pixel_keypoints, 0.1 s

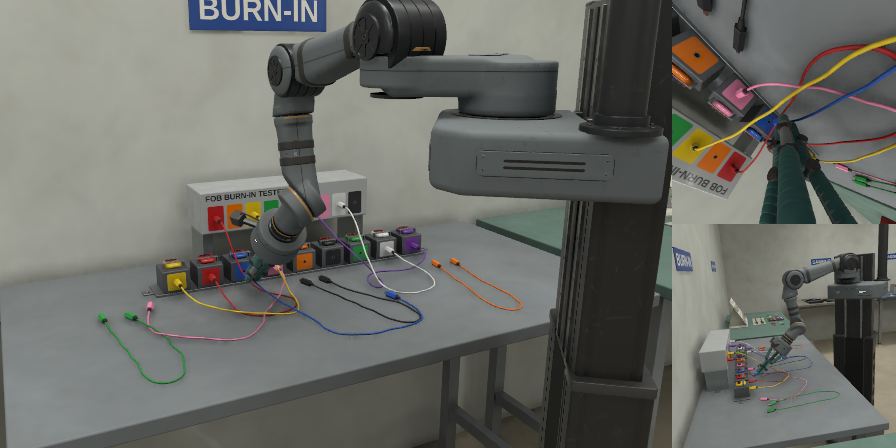R -181 110 1427, -40 51 76, 38 85 -37, 8. Base. Camera 526, 0 -96 -26

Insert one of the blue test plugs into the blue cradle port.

R434533502415567501418579503 B500500500
